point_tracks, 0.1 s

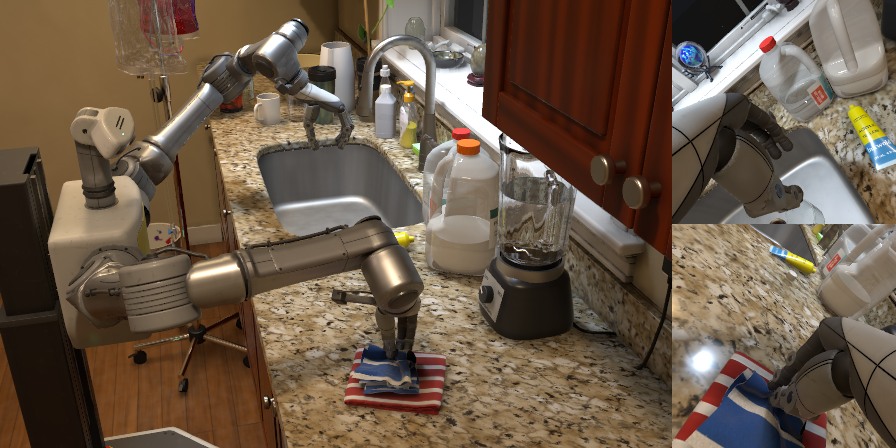R 99 218 1309, 2 90 44, 22 -44 87, 0, tips 17 42 135, 26 54 136, 4 52 135, -11 51 131. L -18 -186 1727, 4 89 44, -99 11 -13, 40, tips 14 -23 134, 25 -79 135, 6 -79 135, -11 -79 131. Camera 1730, -3 -90 -44
0: (392.0, 288.6, 1.255)
1: (390.5, 350.5, 1.300)
2: (392.2, 343.9, 1.317)
3: (0.017, 0.042, 0.135)
4: (0.026, 0.054, 0.136)
5: (0.004, 0.052, 0.135)
6: (-0.011, 0.051, 0.131)
10: (324.5, 92.2, 1.674)
11: (314.2, 143.9, 1.723)
12: (340.0, 141.3, 1.731)
13: (0.014, -0.023, 0.134)
14: (0.025, -0.079, 0.135)
15: (0.006, -0.079, 0.135)
16: (-0.011, -0.079, 0.131)

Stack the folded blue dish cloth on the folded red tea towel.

0: (392.5, 289.5, 1.256)
1: (390.9, 351.4, 1.301)
2: (392.6, 344.7, 1.318)
3: (0.019, 0.060, 0.125)
4: (0.023, 0.047, 0.131)
5: (0.006, 0.053, 0.133)
6: (-0.011, 0.059, 0.132)
13: (0.014, -0.022, 0.133)
14: (0.024, -0.080, 0.135)
15: (0.007, -0.079, 0.135)
16: (-0.011, -0.079, 0.132)
